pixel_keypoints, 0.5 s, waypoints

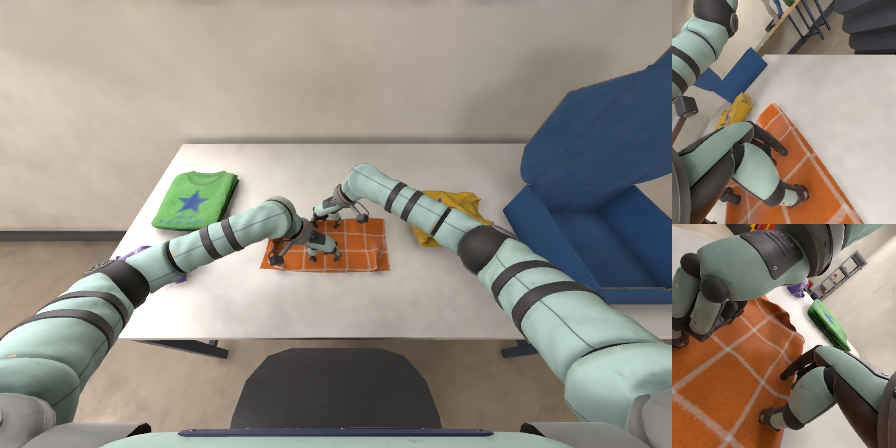R -31 4 673, 0 57 82, -100 -3 2, 29, tips 12 11 105, 13 67 105, 5 37 62. L -29 94 610, 1 58 82, -100 3 -1, 29, tips 12 -10 104, 13 -67 105, 5 -36 62. Base. Head 0 48. Camera 565, 0 -58 -82

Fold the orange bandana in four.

R487462503494502503484501502t500506500i500494500m500500500 L486516503484551503493551503t501494500i500507500m500500500 B500500500
